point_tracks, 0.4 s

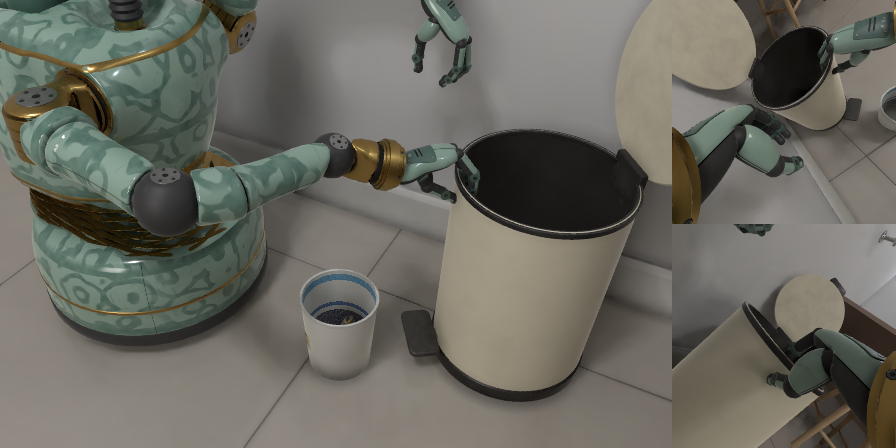R 172 -44 852, 58 57 58, 80 -54 -26, 3, tips 15 26 103, 18 43 103, 2 41 103. L 144 -227 928, -24 67 70, -87 -48 16, 30, tips 13 -18 104, 17 -61 105, 3 -60 105. Camera 839, 0 -77 -64
0: (416.3, 133.5, 0.783)
1: (453.3, 195.7, 0.855)
2: (467.6, 186.3, 0.849)
3: (0.015, 0.026, 0.103)
4: (0.018, 0.043, 0.103)
5: (0.002, 0.041, 0.103)
10: (462.0, -2.9, 0.844)
11: (416.4, 64.1, 0.932)
12: (446.0, 78.7, 0.925)
13: (0.013, -0.018, 0.104)
14: (0.017, -0.061, 0.105)
15: (0.003, -0.060, 0.105)

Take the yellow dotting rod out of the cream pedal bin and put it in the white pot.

0: (422.6, 153.1, 0.737)
1: (464.6, 213.4, 0.810)
2: (477.2, 204.2, 0.805)
3: (0.017, 0.059, 0.085)
4: (0.017, 0.026, 0.093)
5: (0.004, 0.034, 0.098)
10: (461.5, -3.6, 0.844)
11: (416.1, 63.6, 0.932)
12: (445.8, 78.1, 0.924)
15: (0.003, -0.061, 0.105)
